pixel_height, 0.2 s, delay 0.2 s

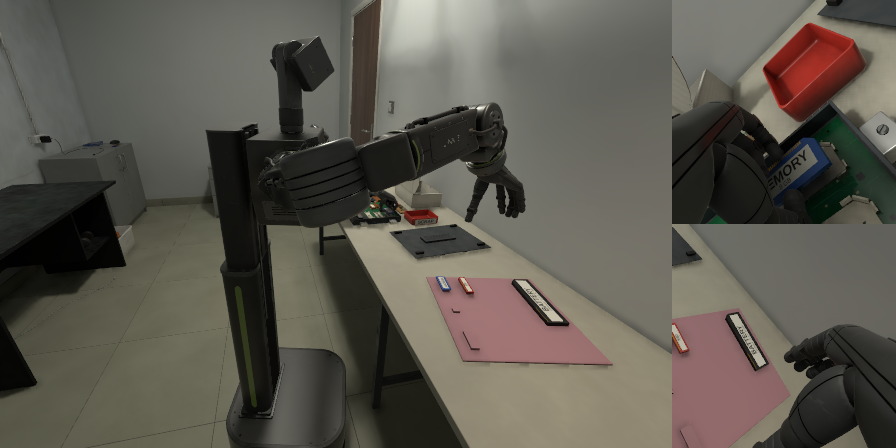R 311 232 575, 0 100 0, 92 0 40, 81, tips 13 -10 103, 18 89 104, 3 90 105, -11 90 102, -24 88 86. L 260 543 1363, 10 99 3, -97 10 -22, 16, tips 14 -18 90, 14 -57 92, 5 -37 57, -8 -34 51, -18 -34 47. Base. Camera 572, 0 41 91, 100 -1 0

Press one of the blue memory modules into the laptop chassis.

Rt500500500i500500500m500500500r500500500l500500500 L388213018500501496498t500499499i500503499m500500501r500500500l500500500 B500500500
